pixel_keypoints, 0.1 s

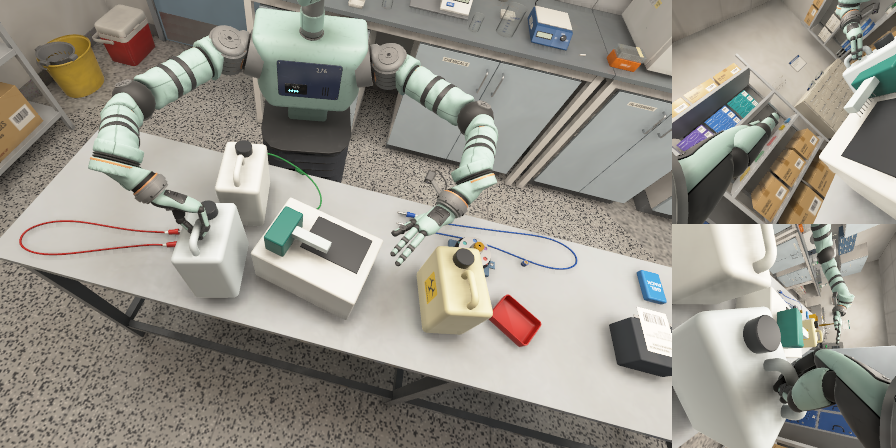R -303 26 718, 0 88 47, 99 -7 15, 0, tips 12 49 98, 18 48 103, 4 43 100. L 154 53 727, -41 73 55, 53 -30 79, 25, tips 47 -87 62, 23 -121 81, 4 -129 86. Base. Camera 853, 11 -52 -85

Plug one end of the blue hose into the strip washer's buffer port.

R346442512352520510362519510t508528476i498479490m501490493 L601472499574528502565541495t499500500i500500500m499500499 B500500500
